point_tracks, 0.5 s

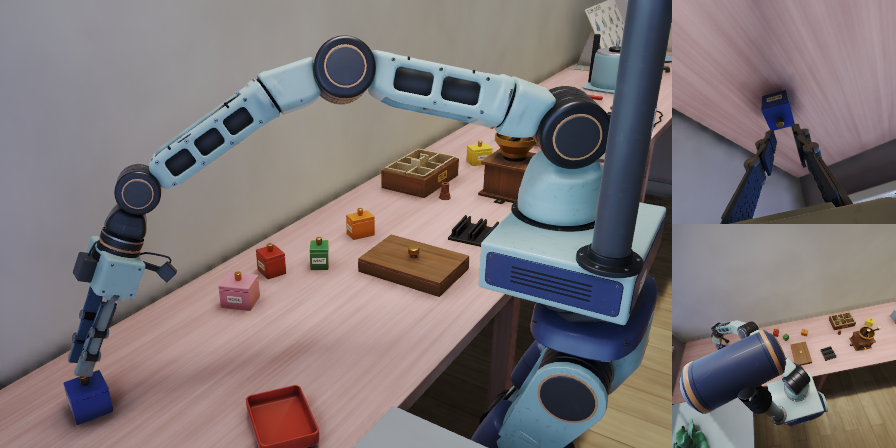R -393 205 1058, -36 92 17, 54 35 -77, 30. Base. Camera 1504, -3 -90 -43
0: (105.2, 285.4, 1.037)
1: (78.1, 347.3, 1.077)
2: (86.3, 363.3, 1.039)
base: (0.000, 0.000, 0.000)

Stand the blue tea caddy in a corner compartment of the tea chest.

0: (107.6, 300.0, 1.053)
1: (82.9, 365.3, 1.080)
2: (86.2, 371.8, 1.065)
